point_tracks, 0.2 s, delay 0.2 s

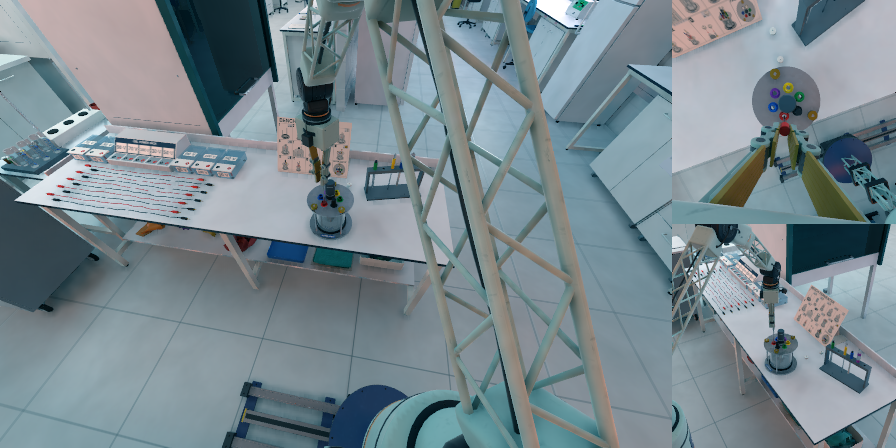R -57 -178 942, 1 63 78, 78 48 -39, 17. Base. Camera 945, 0 -63 -78
0: (318.2, 149.9, 0.848)
1: (316.5, 174.8, 0.949)
2: (323.8, 178.6, 0.935)
base: (0.000, 0.000, 0.000)

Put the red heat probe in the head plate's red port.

0: (319.0, 161.6, 0.886)
1: (318.8, 185.2, 0.983)
2: (322.6, 187.3, 0.976)
